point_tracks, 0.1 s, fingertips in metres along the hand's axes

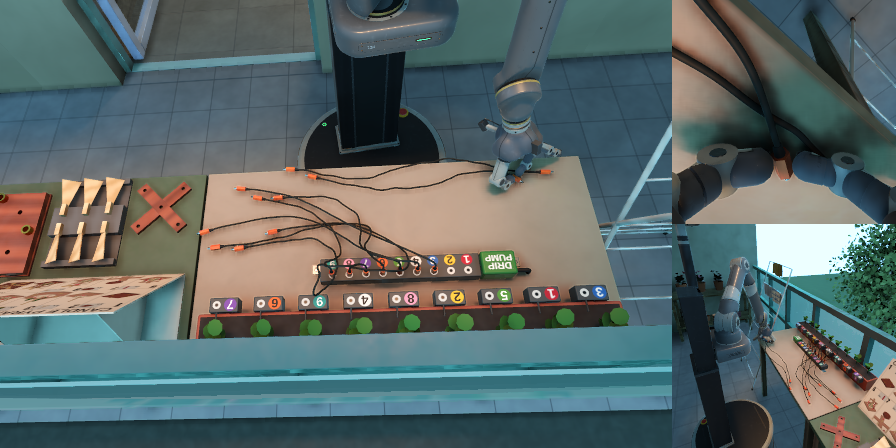R 462 -119 1127, 29 60 74, 76 -61 20, 13, tips 0 -20 158, 30 125 157, 0 16 160, -30 122 159. Base. Camera 1009, -7 -41 -91
0: (514.7, 142.3, 1.038)
1: (509.7, 180.5, 1.123)
2: (518.3, 173.0, 1.130)
3 thumb: (0.000, -0.020, 0.158)
4 index: (0.030, 0.125, 0.157)
5 middle: (0.000, 0.016, 0.160)
6 ring: (-0.030, 0.122, 0.159)
base: (0.000, 0.000, 0.000)

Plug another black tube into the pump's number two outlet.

0: (514.3, 142.5, 1.039)
1: (510.2, 179.8, 1.125)
2: (517.0, 173.9, 1.130)
3 thumb: (0.000, -0.017, 0.158)
5 middle: (0.000, 0.011, 0.160)
6 ring: (-0.030, 0.126, 0.156)
